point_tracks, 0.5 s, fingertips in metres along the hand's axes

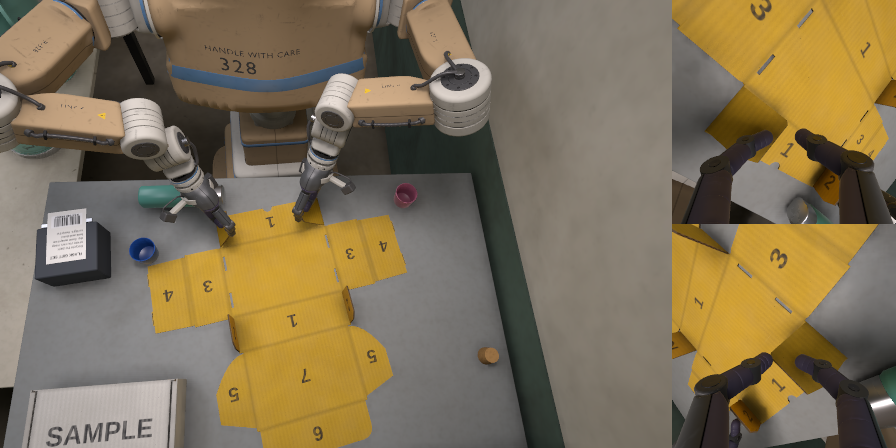R -244 6 921, 24 59 77, -72 -42 55, 23, tips 0 -20 147, 0 19 147. L -75 -29 953, -29 66 69, -39 58 -72, 22, tips 0 20 146, 0 -19 147. Base. Camera 960, 10 -35 -93
0: (196.7, 190.3, 0.828)
1: (229.4, 230.0, 0.909)
2: (218.2, 221.7, 0.932)
3 thumb: (0.000, -0.020, 0.147)
4 index: (0.000, 0.019, 0.147)
10: (316.0, 170.8, 0.871)
11: (297.9, 215.5, 0.938)
12: (306.2, 205.3, 0.968)
13 thumb: (0.000, 0.020, 0.146)
14 index: (0.000, -0.019, 0.147)
base: (0.000, 0.000, 0.000)

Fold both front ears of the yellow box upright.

0: (219.0, 196.1, 0.880)
1: (248.0, 233.0, 0.962)
2: (237.3, 225.3, 0.984)
3 thumb: (0.000, -0.019, 0.146)
10: (299.0, 184.3, 0.909)
11: (282.7, 226.2, 0.977)
12: (290.9, 216.3, 1.006)
14 index: (0.000, -0.018, 0.147)
